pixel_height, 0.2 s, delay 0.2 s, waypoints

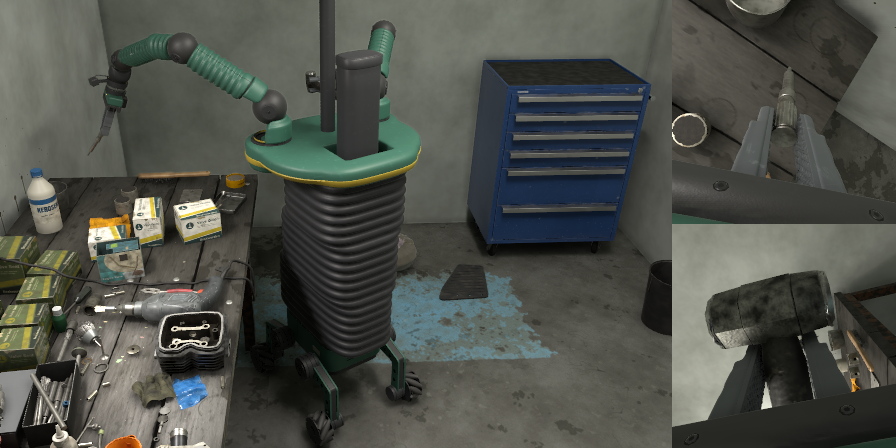R -96 798 2612, -98 0 -20, 1 100 0, 33. L -805 817 2140, -37 93 -5, -39 -10 92, 20. Base. Camera 1048, 0 49 87, 100 0 0

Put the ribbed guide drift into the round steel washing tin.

R311083253500500500468 L077139223489517511480 B500500500
